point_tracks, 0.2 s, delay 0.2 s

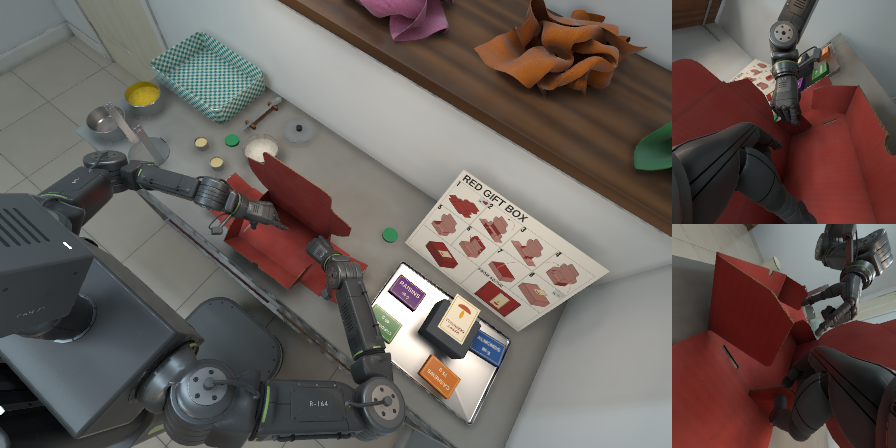R -50 80 978, 8 0 100, -81 -59 6, 0, tips 15 29 91, 17 41 91, 6 38 53, -8 36 47, -18 35 42. L -190 10 939, 10 38 92, -99 -2 12, 59, tips 13 10 103, 13 -86 105, 5 -37 63, -8 -34 56, -18 -33 51. Base. Camera 967, 8 -40 -91
0: (312.5, 253.3, 0.858)
1: (321.1, 251.5, 0.977)
2: (315.8, 247.6, 0.978)
3: (0.015, 0.029, 0.091)
4: (0.017, 0.041, 0.091)
5: (0.006, 0.038, 0.053)
6: (-0.008, 0.036, 0.047)
7: (-0.018, 0.035, 0.042)
10: (255.7, 209.0, 0.829)
11: (256.2, 226.3, 0.943)
12: (282.6, 226.9, 0.934)
13: (0.013, 0.010, 0.103)
14: (0.013, -0.086, 0.105)
15: (0.005, -0.037, 0.063)
16: (-0.008, -0.034, 0.056)
17: (-0.018, -0.033, 0.051)
base: (0.000, 0.000, 0.000)

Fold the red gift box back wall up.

0: (312.7, 253.3, 0.861)
1: (321.3, 251.5, 0.980)
2: (316.0, 247.6, 0.981)
3: (0.018, 0.038, 0.087)
4: (0.019, 0.030, 0.082)
5: (0.006, 0.038, 0.052)
6: (-0.008, 0.035, 0.047)
10: (232.3, 203.0, 0.824)
11: (246.6, 219.4, 0.944)
12: (268.4, 224.2, 0.911)
13: (0.013, 0.010, 0.104)
14: (0.013, -0.090, 0.103)
15: (0.005, -0.037, 0.062)
16: (-0.009, -0.034, 0.056)
